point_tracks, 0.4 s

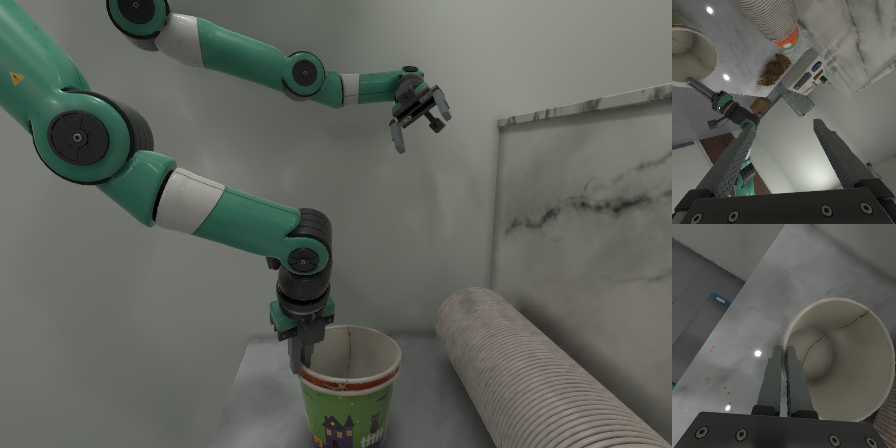R -56 216 581, -8 80 59, 89 -21 41, 6. L 146 -159 636, -6 61 -79, 74 -50 -44, 80. Base. Camera 473, -1 -98 -18
0: (301.4, 310.6, 0.510)
1: (291.5, 365.1, 0.576)
2: (306.8, 359.1, 0.586)
10: (413.3, 104.0, 0.731)
11: (446.6, 110.9, 0.614)
12: (397.0, 147.0, 0.658)
base: (0.000, 0.000, 0.000)

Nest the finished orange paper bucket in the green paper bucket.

0: (301.4, 310.6, 0.510)
1: (288.1, 366.4, 0.574)
2: (310.0, 357.8, 0.589)
10: (413.4, 104.0, 0.731)
11: (446.6, 110.8, 0.614)
12: (397.0, 147.0, 0.658)
